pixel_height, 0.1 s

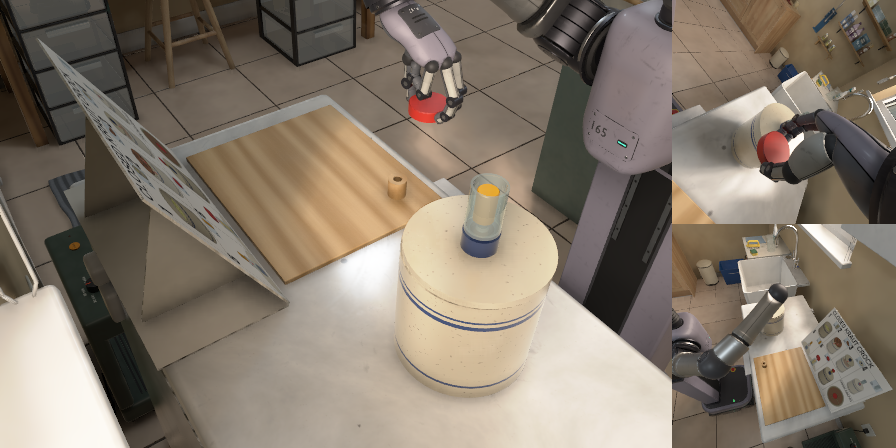R 101 407 643, 0 100 0, 63 0 -77, 40, tips 13 13 104, 20 65 105, 6 65 105, -8 36 47. Base. Camera 684, -1 68 73, 100 2 0

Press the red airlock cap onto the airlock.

R455111300499500500486t501518497i499491499m500490498r500500500 B500500500
